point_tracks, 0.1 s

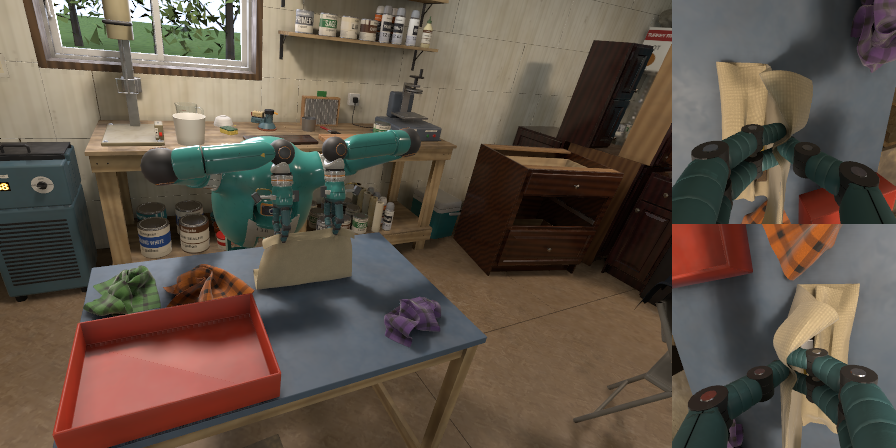R -148 39 1036, -1 98 19, -36 -18 92, 0, tips 0 -4 142, 12 8 145, -12 7 145. L -3 20 1087, 0 98 19, 35 18 -92, 0, tips 0 3 142, 12 -6 145, -12 -6 145. Base. Camera 689, 11 -88 -46
0: (281.4, 194.1, 1.014)
1: (283.1, 237.5, 1.027)
2: (281.5, 236.0, 1.046)
3: (0.000, -0.004, 0.142)
4: (0.012, 0.008, 0.145)
5: (-0.012, 0.007, 0.145)
10: (333.9, 189.0, 1.063)
11: (335.1, 230.4, 1.077)
12: (332.8, 229.0, 1.096)
13: (0.000, 0.003, 0.142)
14: (0.012, -0.006, 0.145)
15: (-0.012, -0.006, 0.145)
base: (0.000, 0.000, 0.000)

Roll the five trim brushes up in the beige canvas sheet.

0: (280.8, 192.5, 1.018)
1: (282.7, 235.7, 1.032)
2: (281.1, 234.3, 1.050)
3: (0.000, 0.011, 0.134)
4: (0.012, -0.008, 0.138)
5: (-0.012, -0.006, 0.139)
10: (333.4, 187.6, 1.068)
11: (334.7, 228.9, 1.081)
12: (332.3, 227.6, 1.099)
13: (0.000, -0.010, 0.134)
14: (0.012, 0.007, 0.138)
15: (-0.012, 0.007, 0.139)
